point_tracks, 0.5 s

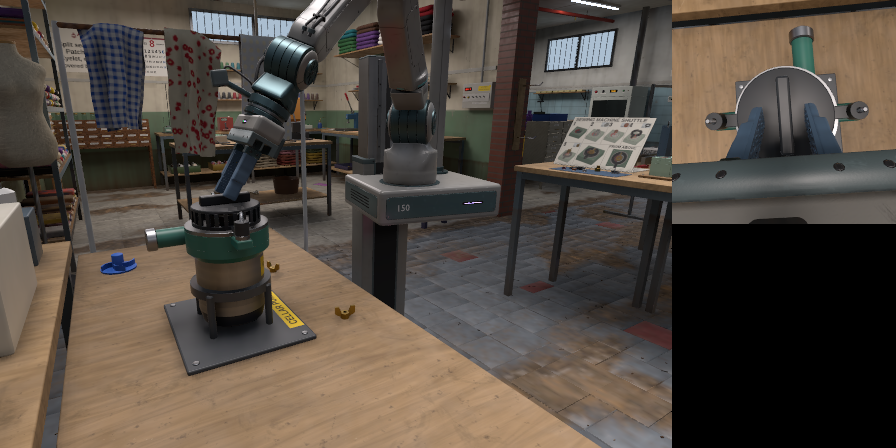R -172 -56 661, -45 89 -1, -49 -24 84, 40. Base. Camera 355, -1 -96 -27
0: (260.8, 120.7, 0.663)
1: (232.0, 191.2, 0.636)
2: (221.8, 184.9, 0.686)
base: (0.000, 0.000, 0.000)

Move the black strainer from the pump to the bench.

0: (259.9, 125.1, 0.663)
1: (227.5, 193.4, 0.653)
2: (224.2, 191.2, 0.670)
